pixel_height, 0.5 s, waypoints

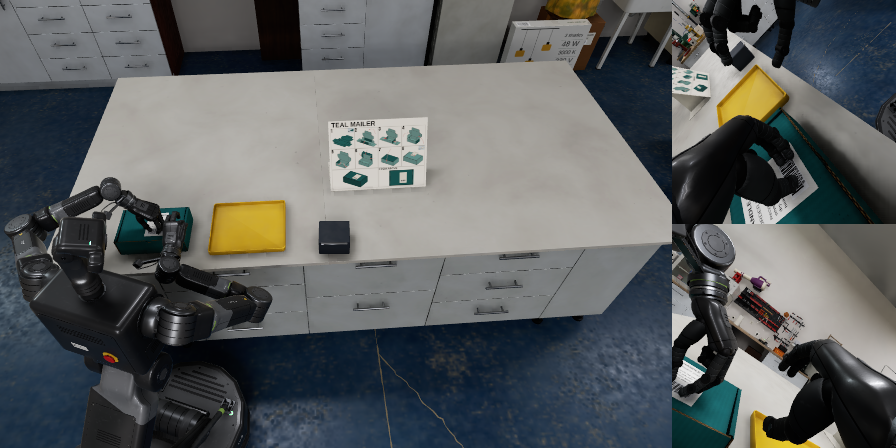R -571 1286 1076, -5 64 76, -4 -77 64, 60, tips 15 9 124, 24 84 125, 6 84 125, -10 40 66, -22 39 60. L -694 1373 1140, 0 100 0, -99 0 10, 18, tips 14 -30 125, 23 -64 125, 6 -63 125, -10 -40 66, -22 -39 59. Base. Camera 1466, 0 76 65, 100 0 0

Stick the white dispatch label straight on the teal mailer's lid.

R176227180500500500499t500500500i500500500m500500500r500500500l500500500 L144219129499500500519t501512500i500489500m500488500r500500500l500500500 B500500500
